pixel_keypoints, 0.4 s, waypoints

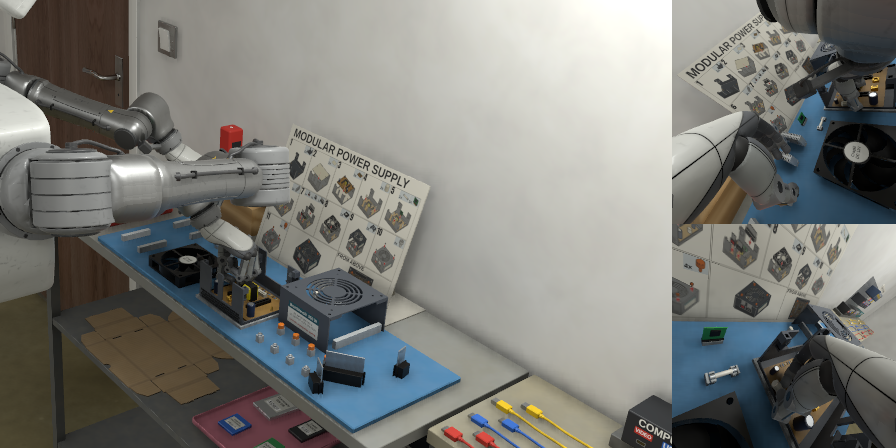R -206 124 1889, -9 91 40, 97 17 -17, 0, tips 18 40 122, 19 59 123, 7 47 71, -11 44 63. L -308 -33 2011, -9 91 40, -99 -6 -9, 44, tips 14 -21 134, 25 -81 135, 7 -81 136, -11 -43 71. Base. Camera 922, 9 -91 -41

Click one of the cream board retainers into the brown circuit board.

R402520504393596504405600503t503522491i504481489m500501497r500502498 L362400501345475500377478501t500500500i500499500m500500500r500500499 B500500500
